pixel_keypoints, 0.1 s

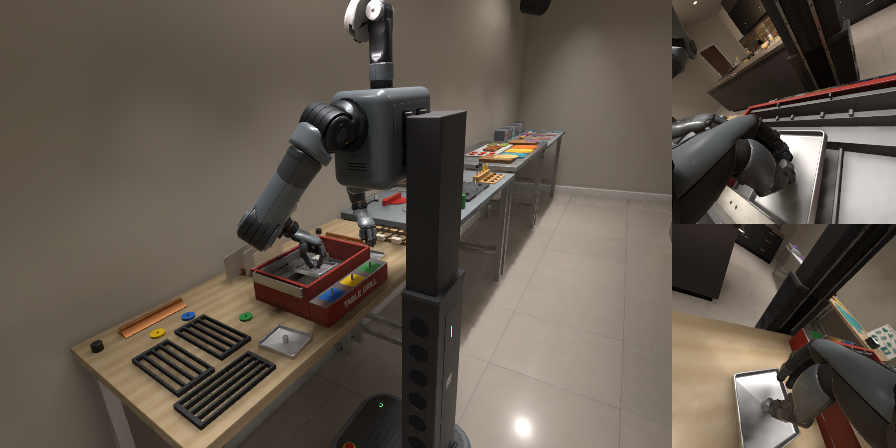R 134 74 1520, 5 94 33, 24 31 -92, 27, tips 17 25 124, 25 68 124, 6 68 125, -13 40 67. L -77 142 1316, 13 95 28, -98 16 -8, 7, tips 17 -36 123, 25 -61 124, 6 -58 124, -14 -42 56. Base. Camera 656, -6 -94 -33

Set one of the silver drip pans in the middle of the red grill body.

R531484500t500500500i500500500m500499499r500499499 L472512500475560500480559499t501489496i499507498m500505498r500501501 B500500500
